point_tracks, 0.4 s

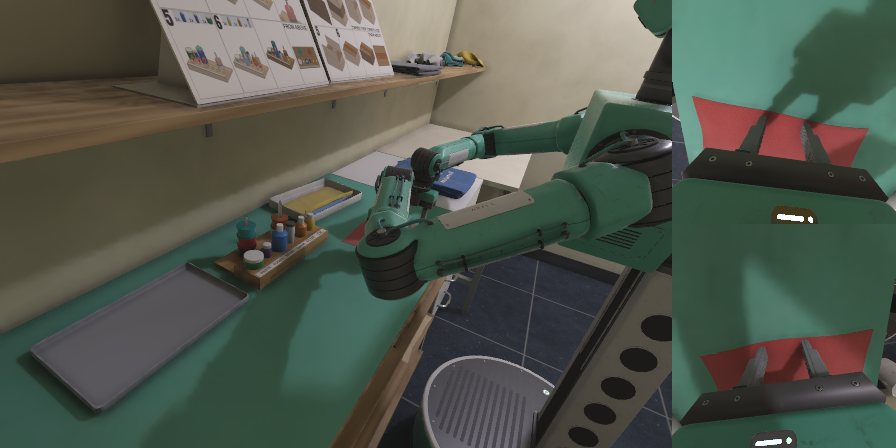R 249 -5 1181, -11 88 47, 85 32 -42, 50. L 133 74 1011, -10 87 47, -85 -32 41, 50. Base. Camera 546, 10 -87 -48
0: (418.7, 187.5, 1.125)
1: (400.9, 218.0, 1.196)
2: (421.1, 224.9, 1.166)
10: (389.7, 211.4, 0.954)
11: (371.1, 245.1, 1.025)
12: (393.9, 253.9, 0.996)
base: (0.000, 0.000, 0.000)

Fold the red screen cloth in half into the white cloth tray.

0: (418.6, 188.5, 1.126)
1: (400.8, 218.8, 1.197)
2: (421.0, 225.8, 1.168)
10: (389.6, 212.4, 0.955)
11: (371.0, 246.1, 1.027)
12: (393.7, 254.9, 0.998)
